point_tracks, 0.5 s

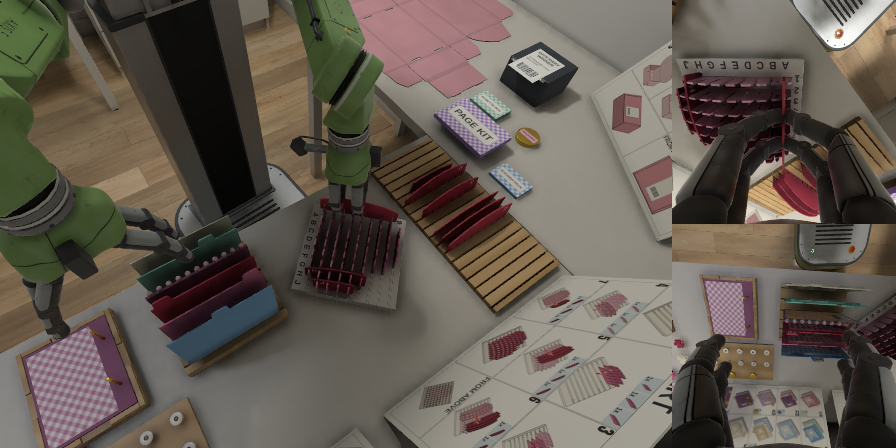R -250 62 448, -4 51 86, 78 -52 34, 126, tips 18 -74 147, 18 74 147, -18 74 147, -18 -74 147. L 26 -42 692, 5 55 83, 21 -82 53, 0, tips 19 4 146, 18 -7 146, -18 -6 145, -18 5 145. Base. Camera 654, 4 -51 -86
0: (58.1, 223.9, 0.345)
1: (52.3, 315.4, 0.422)
2: (176.4, 243.0, 0.473)
3: (0.018, -0.074, 0.147)
4: (0.018, 0.074, 0.147)
5: (-0.018, 0.074, 0.147)
6: (-0.018, -0.074, 0.147)
10: (348.2, 151.8, 0.592)
11: (350.6, 194.9, 0.697)
12: (348.5, 203.7, 0.687)
13: (0.019, 0.004, 0.146)
14: (0.018, -0.007, 0.146)
15: (-0.018, -0.006, 0.145)
16: (-0.018, 0.005, 0.145)
base: (0.000, 0.000, 0.000)

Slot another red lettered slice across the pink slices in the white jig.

0: (58.3, 223.7, 0.345)
1: (52.4, 315.3, 0.422)
2: (176.5, 243.0, 0.473)
10: (347.6, 156.6, 0.602)
11: (350.1, 198.4, 0.708)
12: (347.9, 207.2, 0.697)
13: (0.019, -0.026, 0.124)
14: (0.018, 0.037, 0.110)
15: (-0.018, 0.036, 0.111)
16: (-0.018, -0.036, 0.112)
